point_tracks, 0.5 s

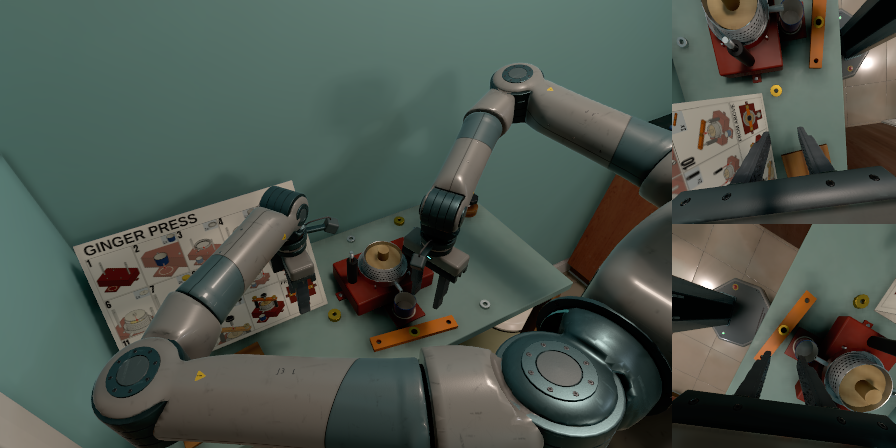R 209 164 886, 5 73 68, -71 -46 54, 48. L -81 162 852, 4 73 68, 42 61 -67, 50. Base. Camera 841, -4 -73 -68
0: (432.4, 259.6, 0.804)
1: (438.4, 302.6, 0.868)
2: (413.7, 286.3, 0.904)
10: (292.0, 260.5, 0.770)
11: (304.2, 308.4, 0.828)
12: (292.9, 285.2, 0.875)
base: (0.000, 0.000, 0.000)

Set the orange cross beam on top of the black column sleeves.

0: (422.7, 282.1, 0.808)
1: (424.9, 326.6, 0.866)
2: (409.4, 303.7, 0.913)
10: (292.1, 260.4, 0.770)
11: (304.3, 308.3, 0.828)
12: (292.9, 285.1, 0.875)
